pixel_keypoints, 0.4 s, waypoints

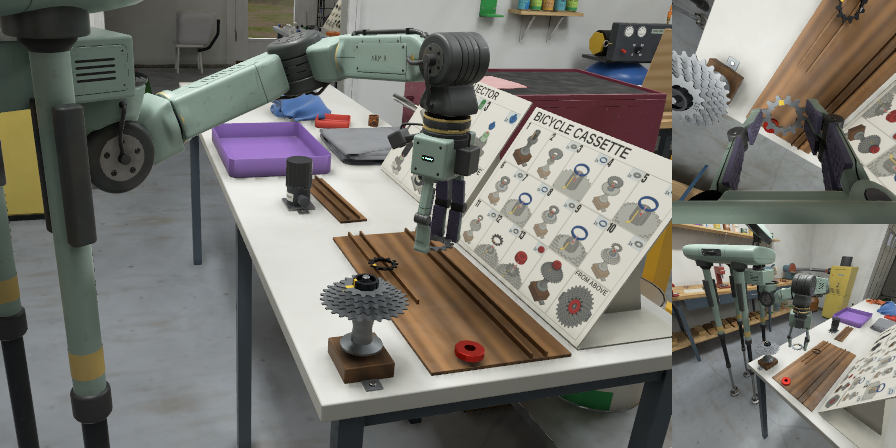R 141 14 964, -5 93 37, 61 -27 75, 54. Base. Camera 1322, 5 -93 -37

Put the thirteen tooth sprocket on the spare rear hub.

R571385433561528431566501441 B500500500
